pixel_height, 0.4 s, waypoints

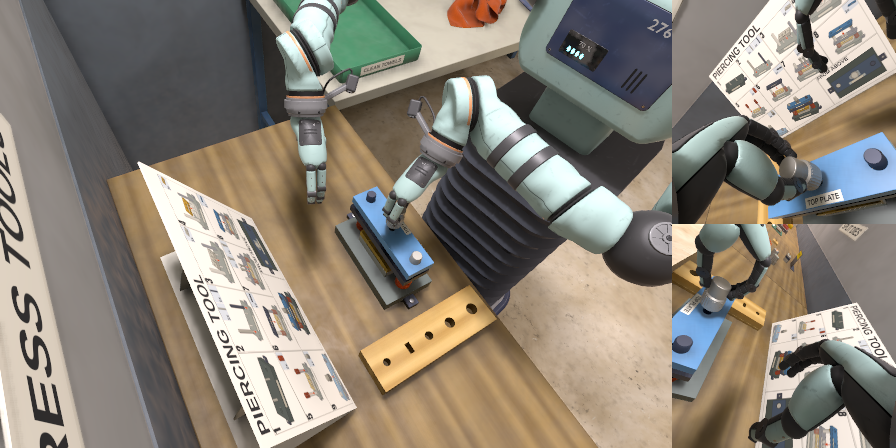R 9 555 434, 0 100 0, 9 0 -100, 65, tips 13 0 104, 20 78 105, 5 79 105. L 154 564 384, 1 100 -1, 61 0 79, 19, tips 13 -21 104, 20 -53 105, 6 -52 105. Base. Camera 741, 7 85 53, 100 -9 0

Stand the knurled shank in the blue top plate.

R313179187500500500499i500501500m500500500 L397211176500500500485t500484496i499507498m499509496 B500500500
